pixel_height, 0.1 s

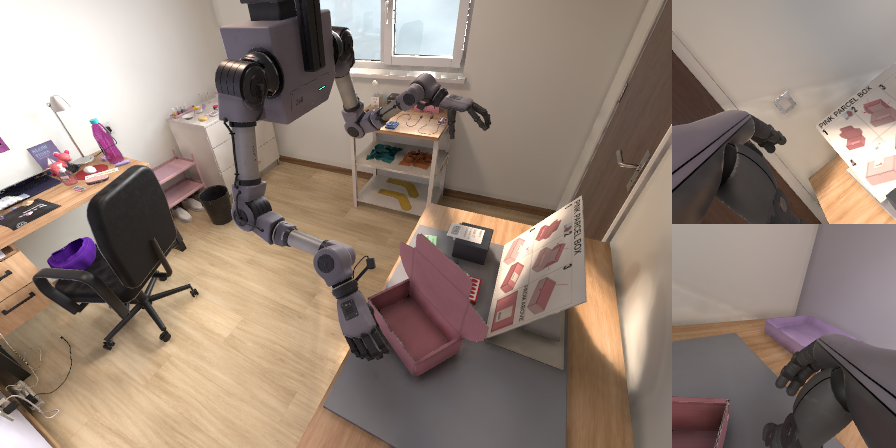R 48 706 414, 42 90 -12, 8 -16 -98, 40, tips 15 19 124, 23 74 126, 5 74 125, -13 75 122, -34 75 110. L 414 486 1050, 38 88 -28, -72 47 51, 96, tips 15 12 123, 26 -105 124, 5 -106 125, -16 -106 122, -40 -102 103. Base. Camera 865, -5 63 77, 100 8 0

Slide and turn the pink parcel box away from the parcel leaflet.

R380340159500500500501t500500500i500500500m500501500r500500500l500500500 L467130380500500500500 B498464549
